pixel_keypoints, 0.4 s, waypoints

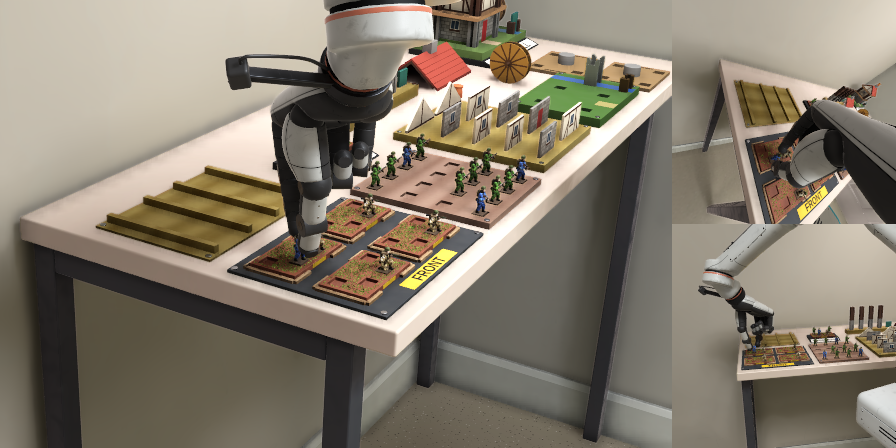R -33 4 1129, -4 91 42, -27 -41 87, 7, tips 21 46 177, 22 86 178, 9 62 103, -14 57 93, -30 55 84. Camera 501, 5 -92 -40

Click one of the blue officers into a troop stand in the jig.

R467325502468501502463489497t500510500i501489500m500500503r500500500l500500500
